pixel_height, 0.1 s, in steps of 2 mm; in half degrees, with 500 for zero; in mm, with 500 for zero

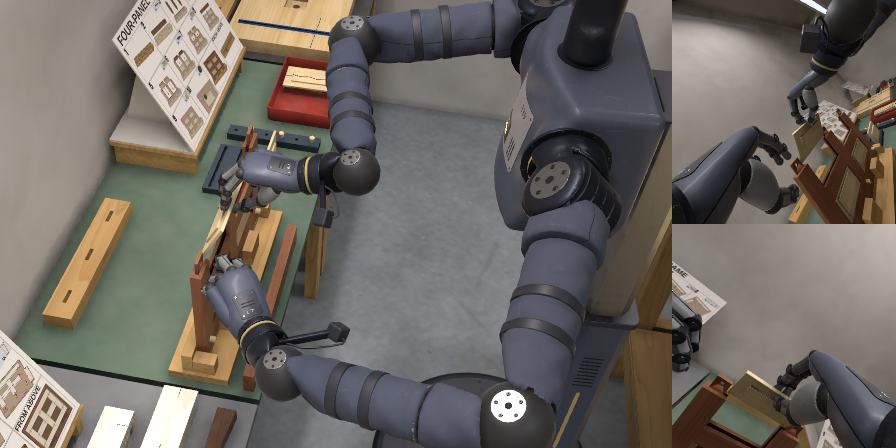R -115 983 1016, -55 83 11, -81 -56 17, 1, tips 15 38 124, 24 54 125, 6 55 125, -10 43 56, -22 42 51. L -104 1012 861, -33 70 64, 32 72 -62, 35, tips 15 -22 125, 24 -72 126, 6 -72 125, -9 -40 66, -21 -39 60. Camera 2125, 4 71 71, 100 -5 0

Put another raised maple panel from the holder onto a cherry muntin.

R231206568500500500499t501511497i498494498m499495498r500500500l500500500 L231287557t500500500i500501500m500501500r500500500l500500500
